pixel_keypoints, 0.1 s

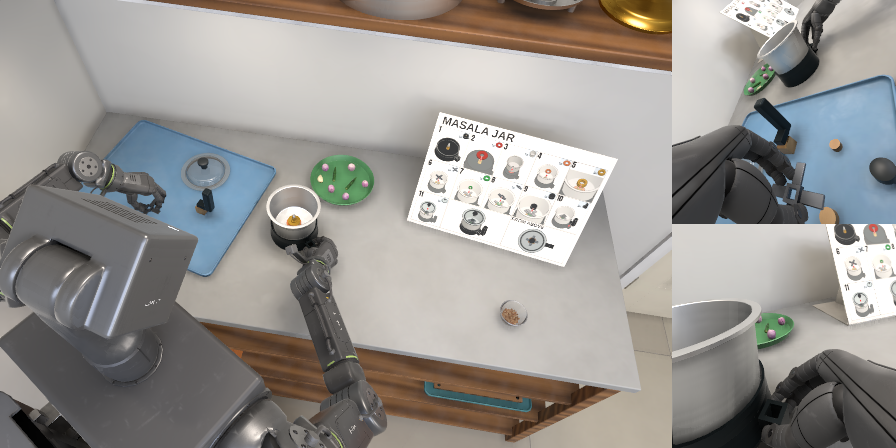R -60 57 1226, -46 -9 89, 80 -48 36, 16, tips 12 23 105, 20 52 106, 5 52 106, -8 36 47, -18 35 43. L -459 -44 1195, -5 54 84, -93 28 -23, 23, tips 13 -21 104, 19 -55 106, 6 -57 105, -8 -35 48, -18 -34 44. Base. Camera 1082, 5 -55 -83

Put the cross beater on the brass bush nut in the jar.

R497542500472535502479529498t502519494i499492497m500491496r500500500l500500500 L323413474331463478342460474t501489498i500505498m499506498r500500500l500500500 B500500500
